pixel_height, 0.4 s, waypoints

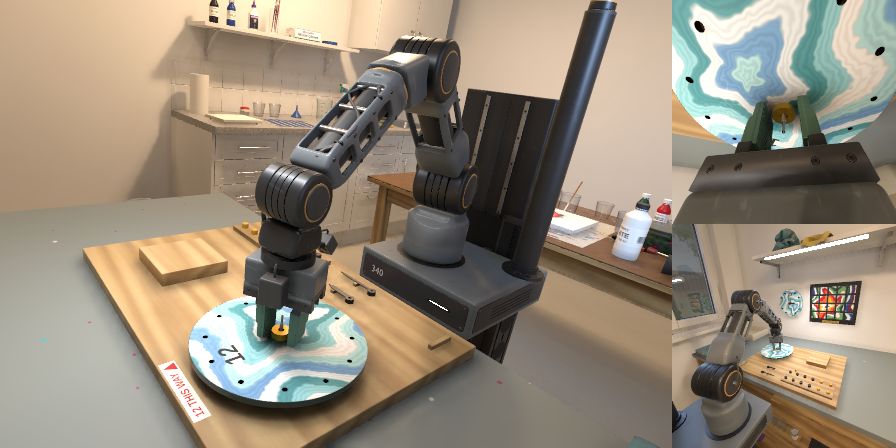R -33 333 495, 0 100 1, 95 0 -32, 33. Base. Camera 393, 4 33 94, 99 -12 0

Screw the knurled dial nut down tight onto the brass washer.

R280327060500404500500 B500500500
